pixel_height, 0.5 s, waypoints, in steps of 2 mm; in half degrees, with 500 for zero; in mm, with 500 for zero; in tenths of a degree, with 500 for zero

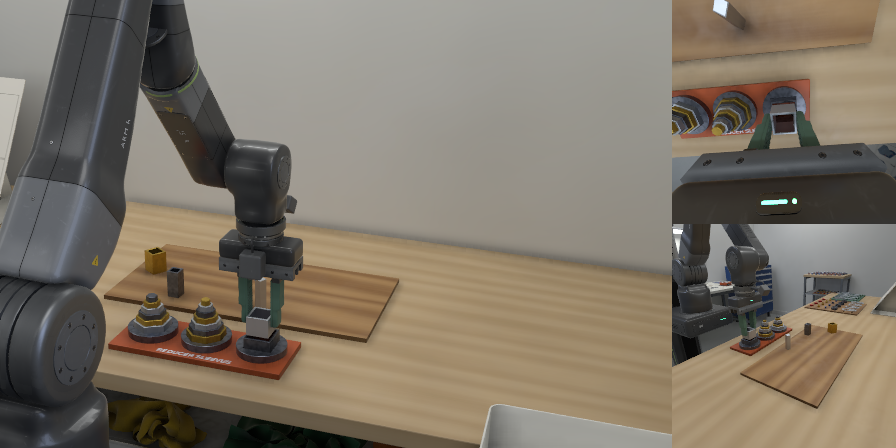R -91 607 1160, 0 100 0, 96 0 -28, 33. Base. Camera 1476, 1 37 93, 100 -3 0

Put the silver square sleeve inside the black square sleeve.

R261323427500500500490 B500500500
